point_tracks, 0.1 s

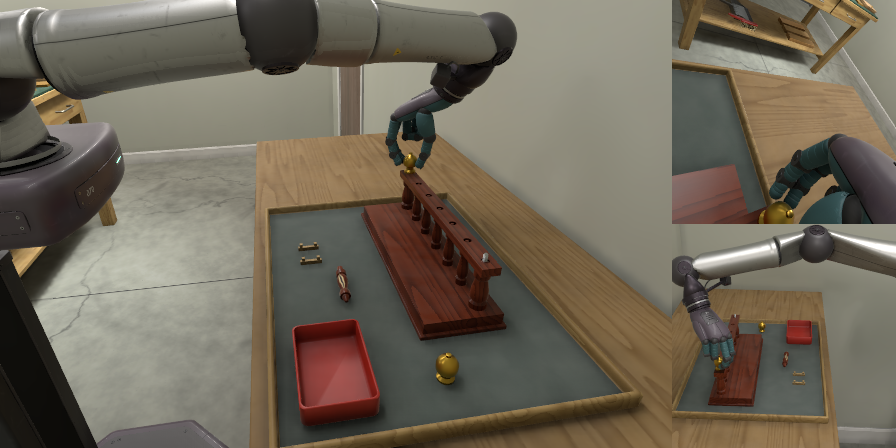R 137 -120 787, 3 88 48, -79 -27 54, 25, tips 15 27 124, 24 66 125, 6 67 125, -10 40 66, -21 39 59. Base. Camera 1265, -2 -88 -48
0: (412.7, 92.1, 0.730)
1: (419.6, 160.6, 0.775)
2: (398.1, 156.0, 0.799)
3: (0.015, 0.027, 0.124)
4: (0.024, 0.066, 0.125)
5: (0.006, 0.067, 0.125)
6: (-0.010, 0.040, 0.066)
7: (-0.021, 0.039, 0.059)
base: (0.000, 0.000, 0.000)

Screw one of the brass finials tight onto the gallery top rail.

0: (412.8, 92.1, 0.730)
1: (419.2, 160.7, 0.775)
2: (398.2, 156.2, 0.798)
3: (0.015, 0.024, 0.124)
4: (0.024, 0.062, 0.125)
5: (0.006, 0.062, 0.125)
6: (-0.010, 0.039, 0.066)
